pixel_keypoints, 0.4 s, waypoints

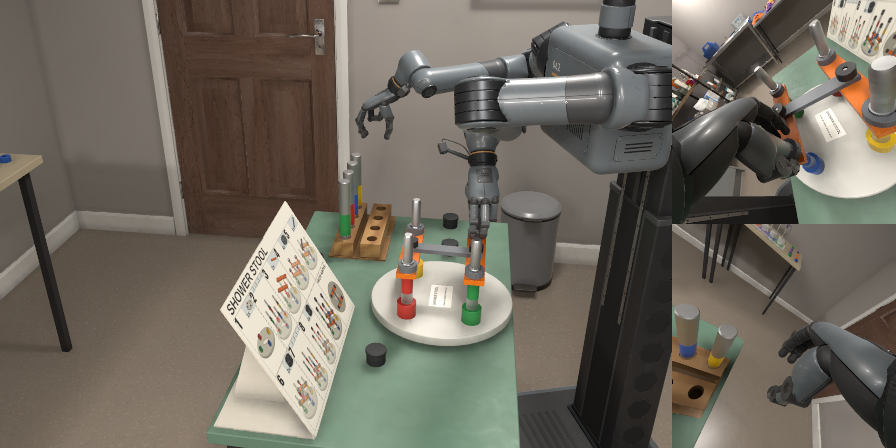R 112 -257 1973, 3 88 47, -93 -15 35, 49, tips 17 14 124, 26 79 124, 6 80 125, -13 41 67. L 318 4 1592, 2 89 46, 3 -46 89, 42, tips 17 -17 124, 26 -76 124, 6 -77 124, -13 -40 67. Base. Camera 916, -3 -89 -46

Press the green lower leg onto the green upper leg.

R538302500549366501528362499t500500500i500500500m500500500r500500500 L641429500627493499647510500t500501500i500499500m500499500r500500500 B500500500
